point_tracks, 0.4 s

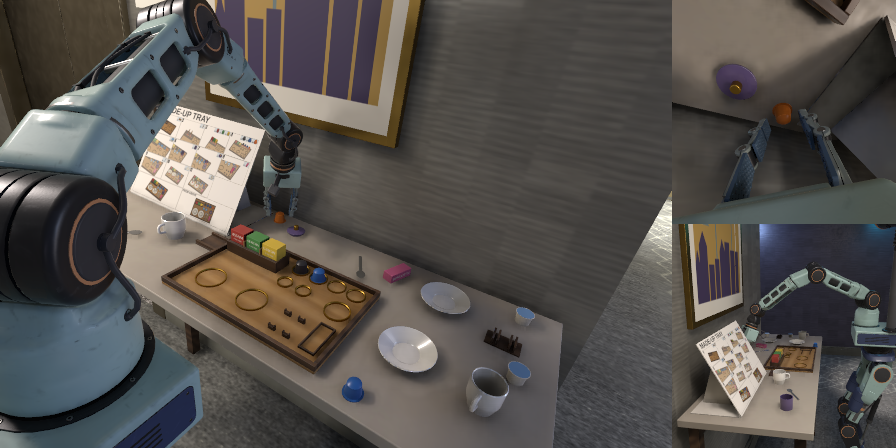R -163 -44 1084, -15 60 79, -98 -2 -18, 52. Base. Camera 521, 10 -88 -46
0: (280.8, 179.6, 0.989)
1: (291.6, 208.3, 1.090)
2: (266.8, 207.6, 1.077)
base: (0.000, 0.000, 0.000)

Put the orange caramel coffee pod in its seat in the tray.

0: (280.4, 182.7, 0.994)
1: (291.2, 210.9, 1.095)
2: (266.5, 210.3, 1.082)
